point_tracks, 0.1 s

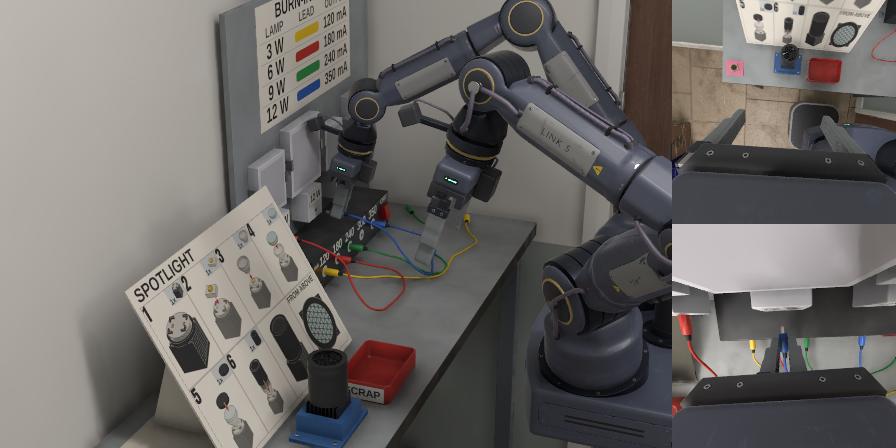R 6 -27 2101, -22 86 46, 36 -37 86, 12. L 135 16 1451, -25 84 49, 40 -37 84, 110. Base. Camera 926, -2 -92 -39
0: (352.8, 151.5, 2.045)
1: (335.1, 211.4, 2.087)
2: (341.1, 205.4, 2.114)
10: (467.5, 154.9, 1.393)
11: (454.5, 216.7, 1.506)
12: (422.3, 254.8, 1.397)
base: (0.000, 0.000, 0.000)

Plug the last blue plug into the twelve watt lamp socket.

0: (349.5, 151.0, 2.048)
1: (332.6, 209.3, 2.096)
2: (336.9, 205.5, 2.113)
10: (467.7, 154.9, 1.393)
11: (454.7, 216.7, 1.506)
12: (422.5, 254.9, 1.397)
